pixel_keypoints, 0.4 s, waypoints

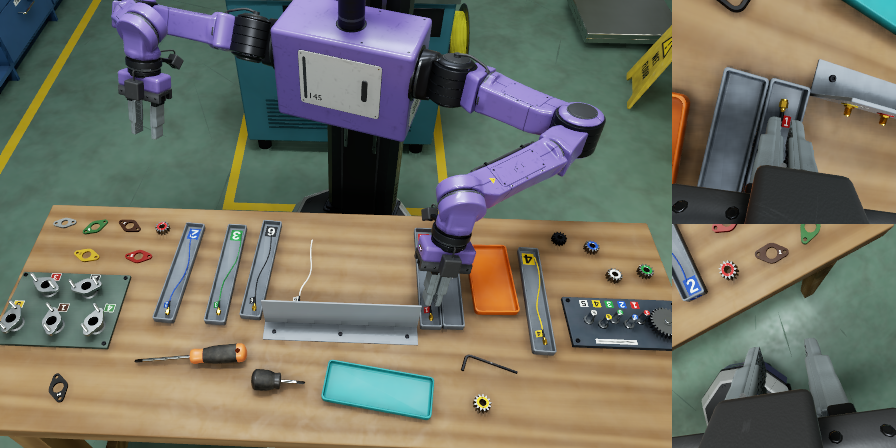R -402 -201 1186, -13 85 50, -94 -27 22, 38. L 183 138 1057, -15 85 50, -99 -8 -15, 8. Base. Camera 950, 0 -63 -78

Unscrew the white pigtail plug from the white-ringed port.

R309275500323363500300353500 L581480470561570459581571458 B500500500
